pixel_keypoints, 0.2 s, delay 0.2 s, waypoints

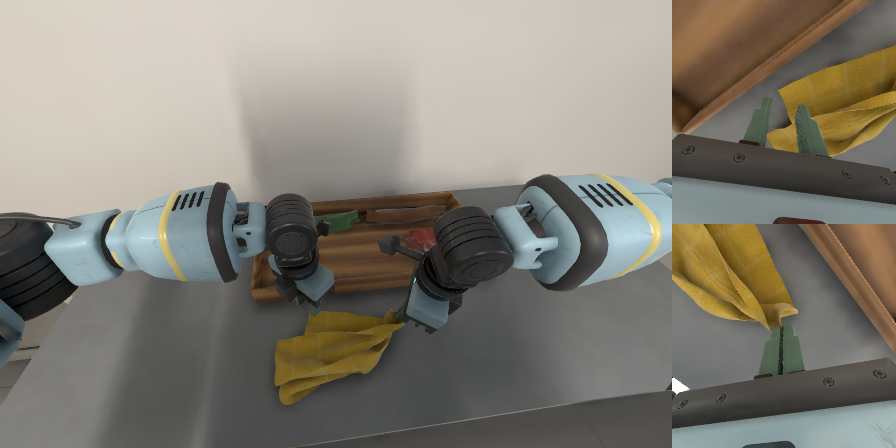R 124 161 454, -17 65 74, 39 -64 66, 2. L -55 156 496, 4 74 67, 77 41 -50, 29. Base. Head -7 45. Camera 511, 0 -71 -70

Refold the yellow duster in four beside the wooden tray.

R598583500566642496569622504 L467564520483630517467609517 B500500500 E501500
